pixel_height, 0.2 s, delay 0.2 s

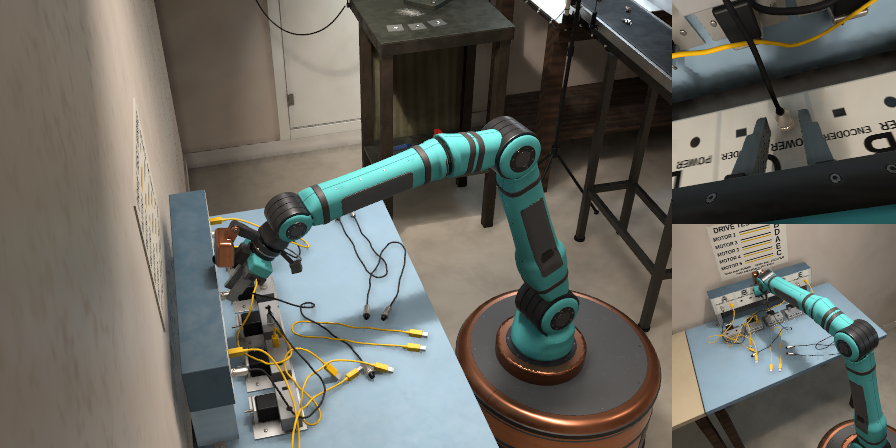R -279 1118 1291, -62 78 -13, 20 0 -98, 31. Base. Camera 1283, -2 59 81, 100 4 0

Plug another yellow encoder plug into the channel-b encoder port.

R263285187496501488500 B500500500
